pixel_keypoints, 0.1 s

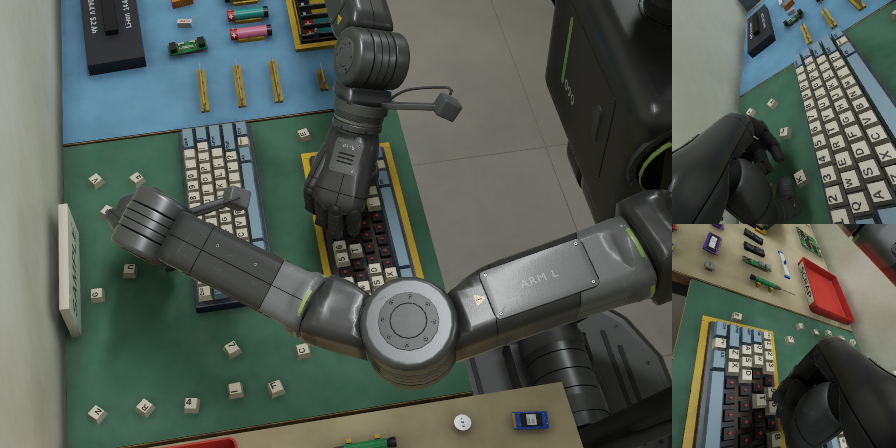R 21 4 1271, 1 58 82, -34 77 -54, 0, tips 21 44 80, 17 48 124, 6 44 74, -10 41 66, -23 39 60. L -223 33 1300, 1 58 82, 40 75 -54, 8, tips 18 -30 106, 18 -64 108, 6 -44 74, -10 -40 66, -21 -39 60. Base. Camera 1115, -1 -58 -82

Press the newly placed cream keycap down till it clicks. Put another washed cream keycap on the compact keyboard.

R516427510t500500500i500500500m500500500r500500500l500500500 L315463509334558507326530509t500500500i500500500m500500500r500500500l500500500 B500500500
